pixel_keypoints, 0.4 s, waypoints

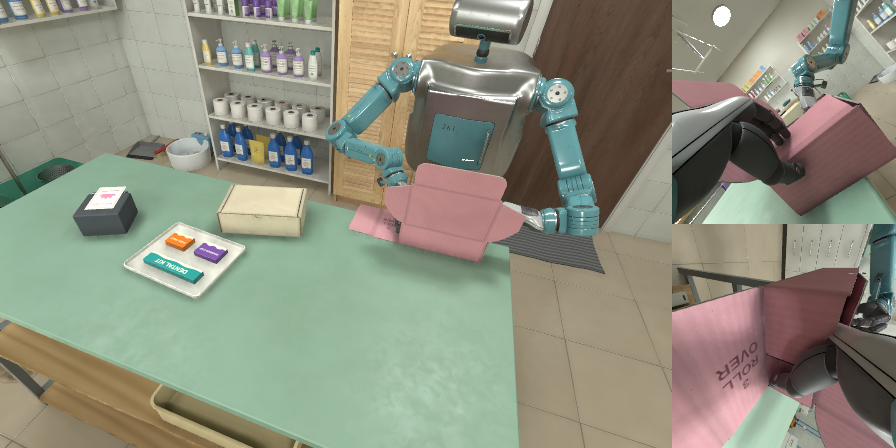R 198 18 1042, -32 93 -16, 95 31 -7, 0, tips 16 37 124, 21 50 125, 4 48 122. L 409 13 963, -60 50 62, 75 63 22, 41, tips 15 -18 124, 21 -75 125, 4 -73 125. Base. Camera 1465, 3 -78 -63

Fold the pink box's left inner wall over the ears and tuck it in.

R574456506561510506566513506t505539478i498473484m500493496 L672473516650523513633509524t500498500i501501500m499498502 B500500500
